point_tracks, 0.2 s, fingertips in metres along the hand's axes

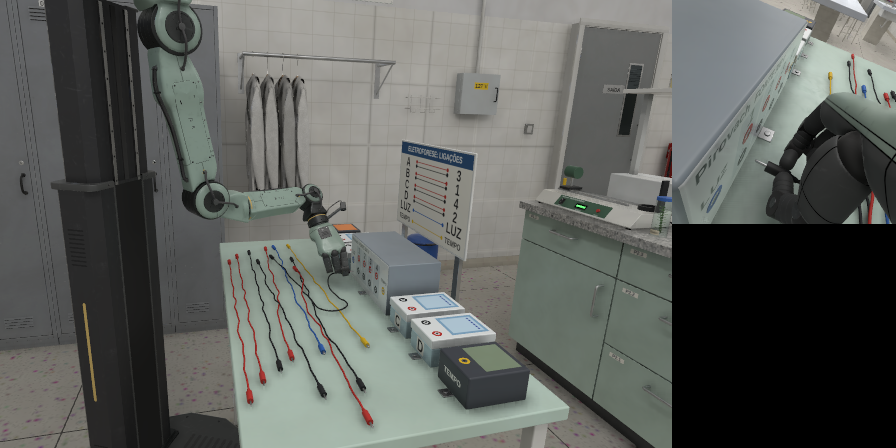R 21 154 1372, 25 92 31, 24 25 -94, 0, tips 23 42 128, 25 66 131, 8 54 75, -13 52 67. Base. Camera 528, 3 -97 -25
0: (331.9, 237.8, 1.334)
1: (341.0, 272.5, 1.381)
2: (342.7, 274.8, 1.362)
3 thumb: (0.023, 0.042, 0.128)
4 index: (0.025, 0.066, 0.131)
5 middle: (0.008, 0.054, 0.075)
6 ring: (-0.013, 0.052, 0.067)
base: (0.000, 0.000, 0.000)

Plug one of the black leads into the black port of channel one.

0: (334.8, 237.8, 1.338)
1: (343.7, 272.3, 1.384)
2: (345.4, 274.7, 1.366)
3 thumb: (0.024, 0.048, 0.125)
4 index: (0.026, 0.060, 0.127)
